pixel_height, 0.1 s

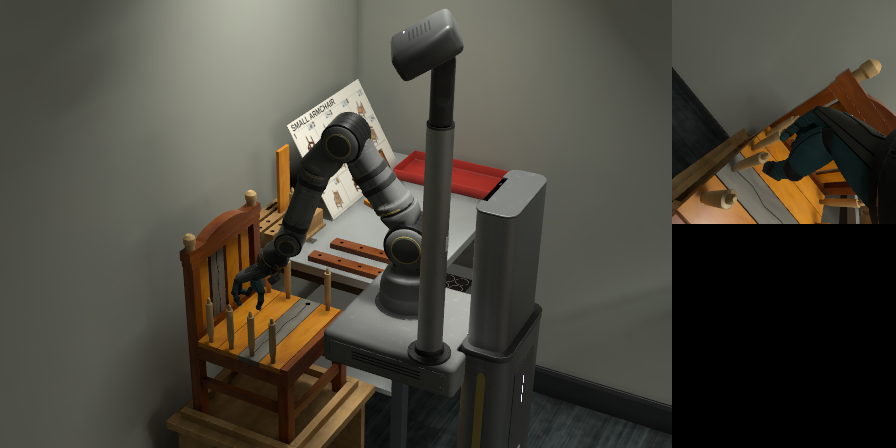R -205 1391 2187, 0 100 0, -94 0 35, 23, tips 13 15 104, 13 64 105, 5 37 62. Base. Camera 1782, 0 47 88, 100 0 0

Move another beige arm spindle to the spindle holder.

R248305385500500500499t500500500i500499500m500500499
